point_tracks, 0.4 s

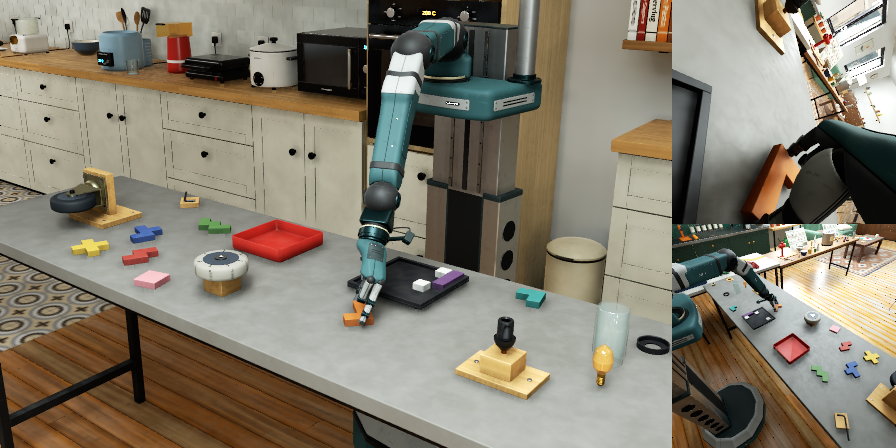R 52 173 1619, -33 90 28, 7 32 -94, 57, tips 14 -1 124, 15 99 126, 6 44 64. Base. Camera 1561, -1 -95 -33
0: (380.0, 255.1, 1.585)
1: (358.1, 298.8, 1.655)
2: (361.7, 314.6, 1.582)
3: (0.014, -0.001, 0.124)
4: (0.015, 0.099, 0.126)
5: (0.006, 0.044, 0.064)
base: (0.000, 0.000, 0.000)

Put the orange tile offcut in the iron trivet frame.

0: (365.8, 253.7, 1.578)
1: (363.8, 300.9, 1.648)
2: (356.7, 313.5, 1.590)
3: (0.016, 0.005, 0.124)
4: (0.016, 0.093, 0.127)
5: (0.006, 0.044, 0.065)
